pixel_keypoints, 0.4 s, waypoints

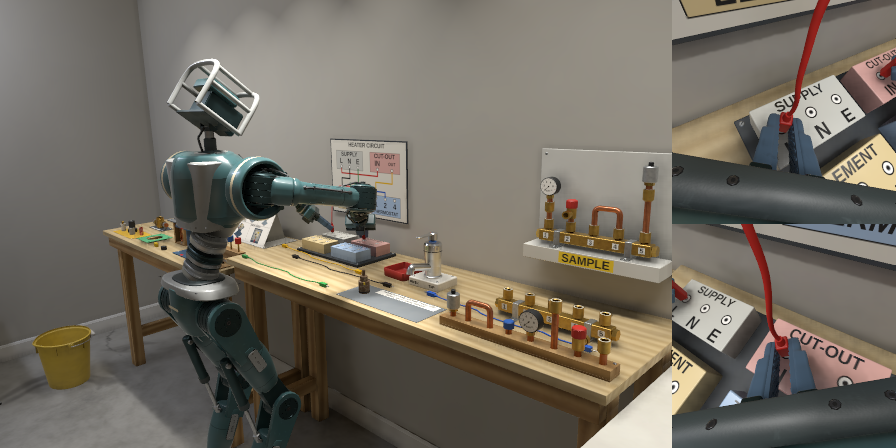R 107 40 2160, 16 48 87, 99 -2 -17, 12. L -26 11 2310, 78 61 16, 3 22 -97, 12. Base. Camera 594, -4 -98 -22

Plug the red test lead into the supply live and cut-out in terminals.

R523500502524523501529523501 L470483502492512505493510500 B500500500
